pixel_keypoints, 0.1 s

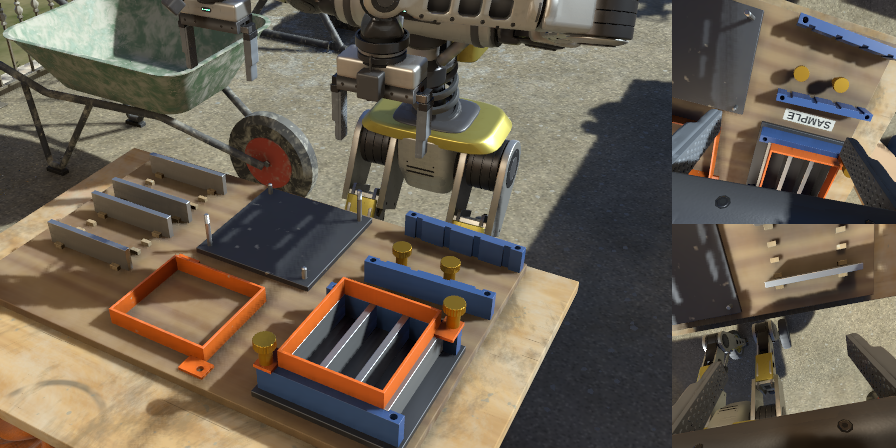R -194 -266 1358, 2 82 57, -89 -25 38, 110. L 61 -118 1110, 2 82 57, 89 25 -38, 110. Base. Camera 781, -1 -82 -57

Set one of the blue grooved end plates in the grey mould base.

R379159500419273500355253500 L546249501588385500502356500 B522500490
